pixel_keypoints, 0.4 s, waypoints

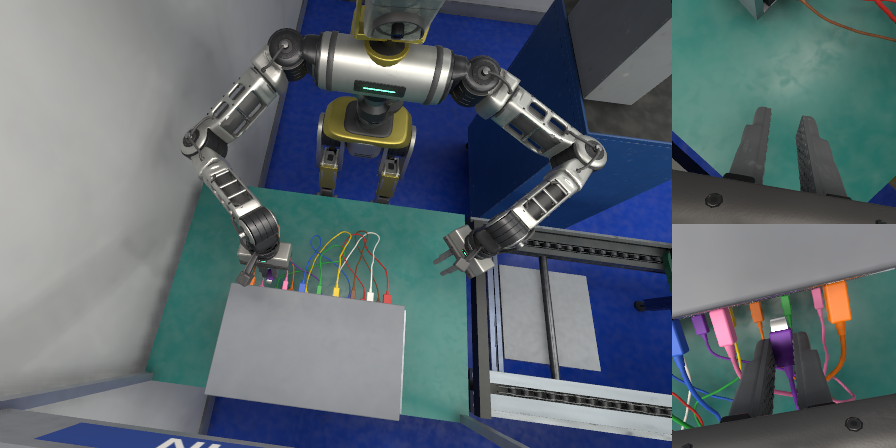R -165 123 785, -7 57 82, -99 -13 1, 16. L 274 108 804, -35 46 81, -45 -85 29, 22. Base. Camera 971, 4 -35 -94

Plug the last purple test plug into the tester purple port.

R426543495436581494428579494 B500500500
